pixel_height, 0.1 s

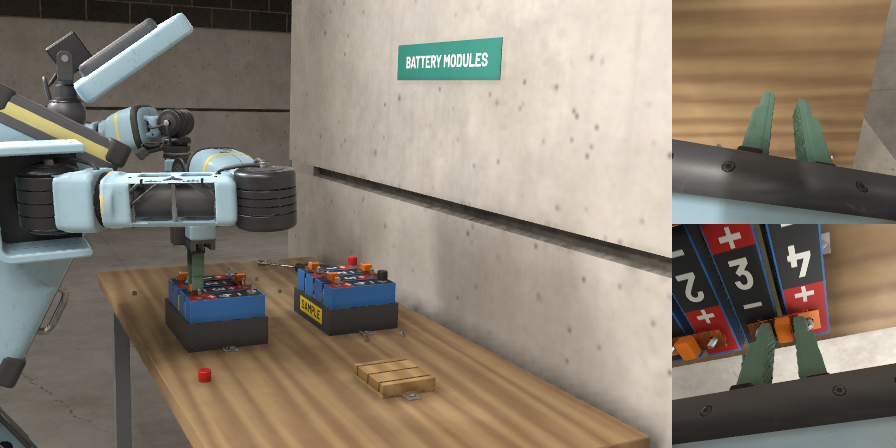R -260 372 1436, 0 100 0, 42 0 -91, 20. L -392 299 1904, 0 100 0, -14 0 99, 20. Base. Camera 495, 0 17 98, 100 -3 0

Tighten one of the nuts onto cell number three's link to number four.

R195273139 L175205196 B500500500
